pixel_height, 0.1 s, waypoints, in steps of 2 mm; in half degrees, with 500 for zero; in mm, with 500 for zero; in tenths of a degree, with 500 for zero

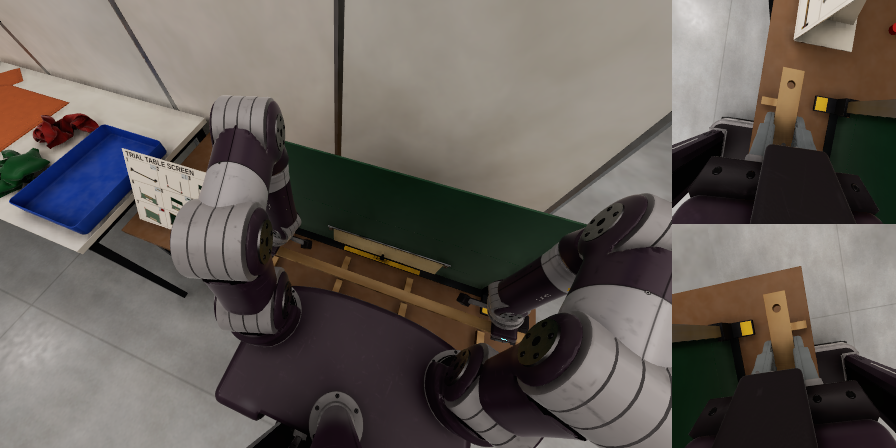R 433 731 101, 39 91 -15, -36 0 -93, 28. L -210 731 344, -39 91 15, 35 0 94, 28. Base. Camera 1685, 0 86 50, 100 0 0

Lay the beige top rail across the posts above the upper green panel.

R513322503499500500472 L265234503500500500472 B500500500
